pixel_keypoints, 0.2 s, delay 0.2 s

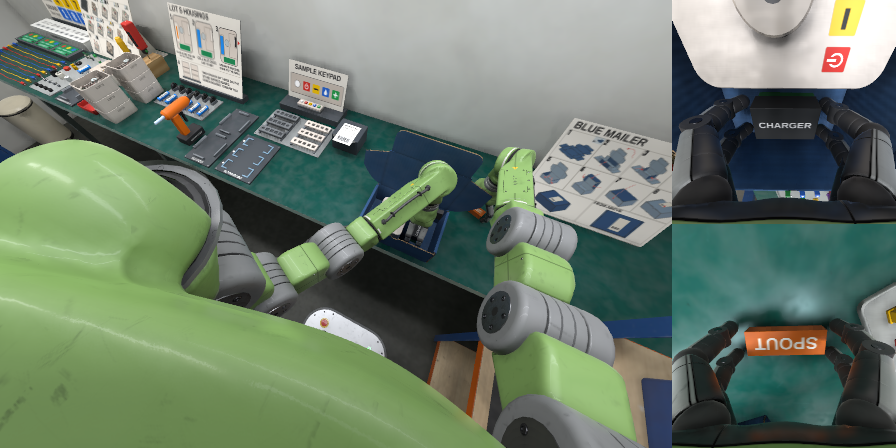R 505 -64 831, 11 39 92, 65 67 -36, 102, tips 19 -59 146, 18 59 147, -18 59 147, -18 -59 147. L 279 21 763, 12 53 84, 48 -77 41, 77, tips 18 46 146, 18 -46 147, -18 -46 147, -18 47 147. Base. Camera 722, 0 -47 -88

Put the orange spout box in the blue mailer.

R651447503623460497646486508t500515499i500488500m500488500r500512500 L591470467588485475577522467t500502500i500499500m500500500r500501500 B500500500
